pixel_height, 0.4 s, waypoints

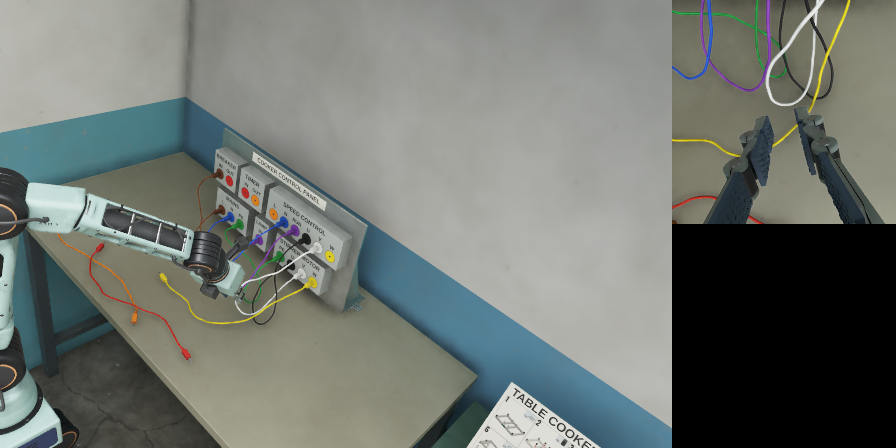R -62 945 994, 20 83 51, 94 -1 -35, 26. Base. Camera 1072, 12 57 81, 98 -20 0

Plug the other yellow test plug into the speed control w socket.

R204278118508448500500 B500500500
